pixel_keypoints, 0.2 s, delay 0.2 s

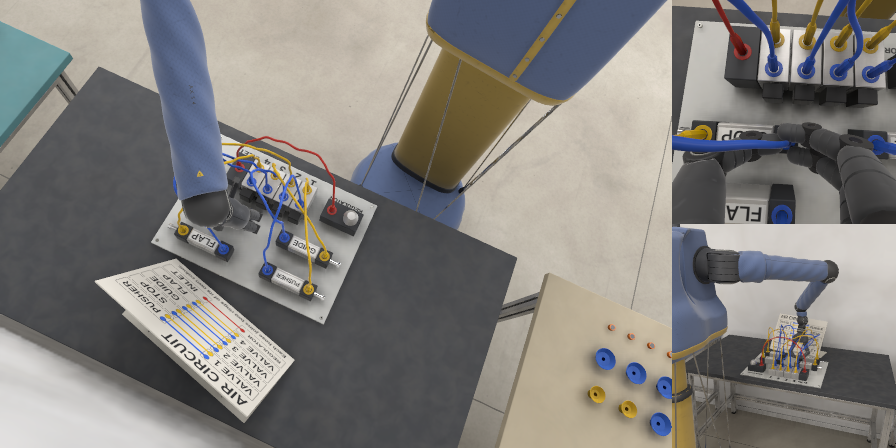R -258 -28 1234, 3 1 100, 91 42 -4, 0, tips 0 -12 157, 15 2 157, -15 15 161. Base. Camera 1251, 10 -32 -94

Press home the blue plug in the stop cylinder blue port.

R392481504401481504407486504t500516490i500492495m500483491 B500500500
